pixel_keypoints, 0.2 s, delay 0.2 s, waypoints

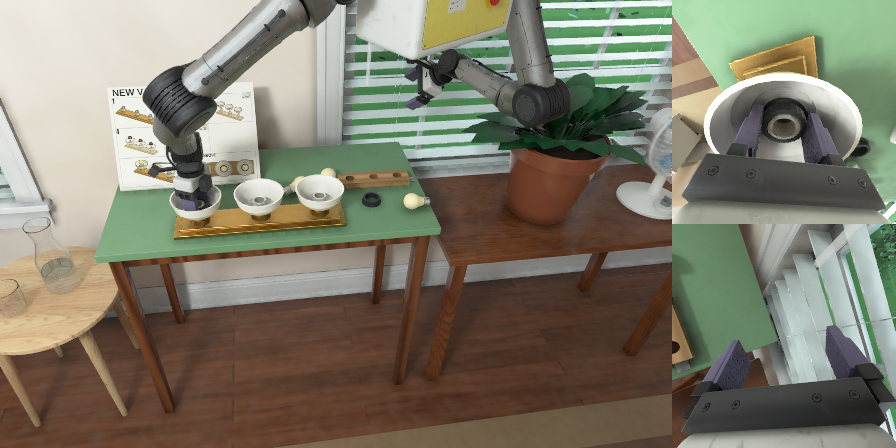R 236 -418 1542, -61 23 76, 5 -94 33, 94. L -372 -55 1318, -2 77 63, 30 -60 74, 49. Base. Camera 874, 2 -78 -63

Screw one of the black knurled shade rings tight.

R603274500 L354411500376462491347473509 B500500500
